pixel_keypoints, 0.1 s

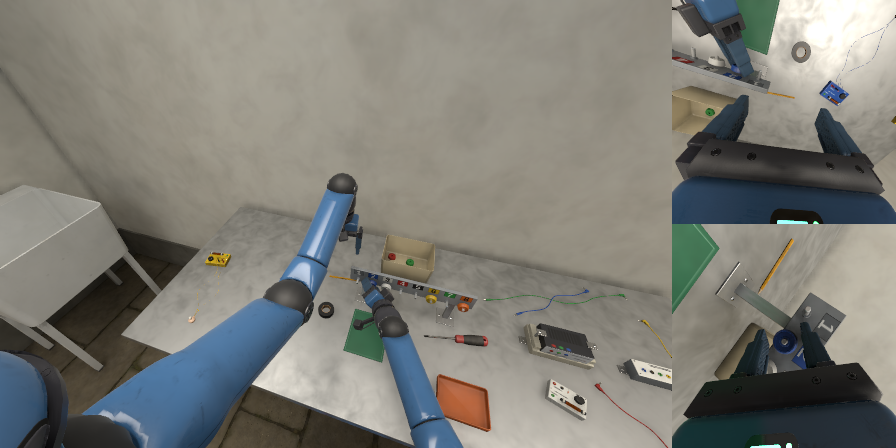R 120 217 920, -15 -31 94, -68 -66 -32, 46. L 16 72 835, 0 74 67, -99 -11 12, 94. Base. Camera 899, 0 -74 -67

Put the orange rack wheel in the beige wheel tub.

R544624495539602496527585496 L505489499 B500500500
